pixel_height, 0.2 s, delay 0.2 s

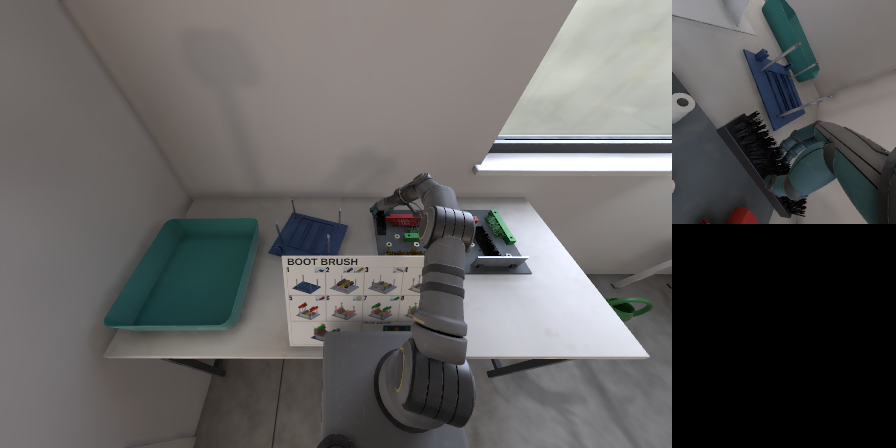R 179 658 601, 0 97 26, -100 0 2, 25, tips 13 21 104, 20 59 105, 5 59 105. Base. Head 0 50. Camera 748, 0 77 64, 100 0 0

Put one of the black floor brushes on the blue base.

R363200171499508500485t501512497i499493498m500494498 B500500500
